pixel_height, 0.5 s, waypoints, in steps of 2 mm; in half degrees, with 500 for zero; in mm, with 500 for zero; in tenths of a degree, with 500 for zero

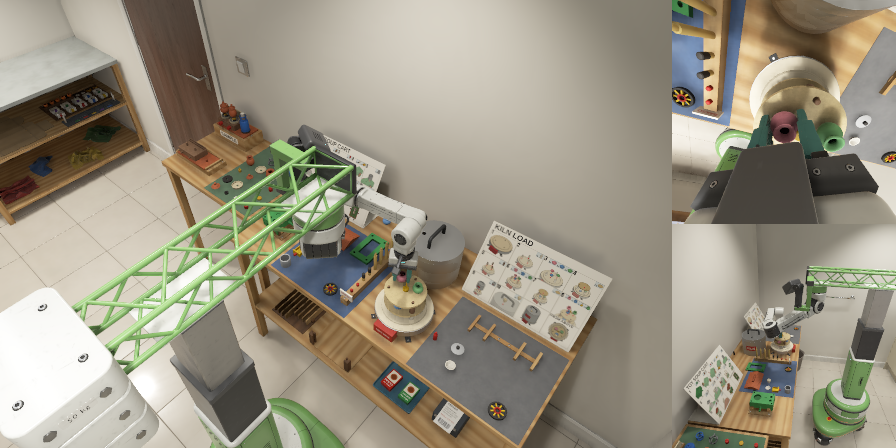R 181 1330 1056, 0 100 -1, 98 0 -21, 37. Base. Camera 2305, -3 71 71, 100 4 0

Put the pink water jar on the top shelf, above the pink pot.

R401277484500500500515 B500500500
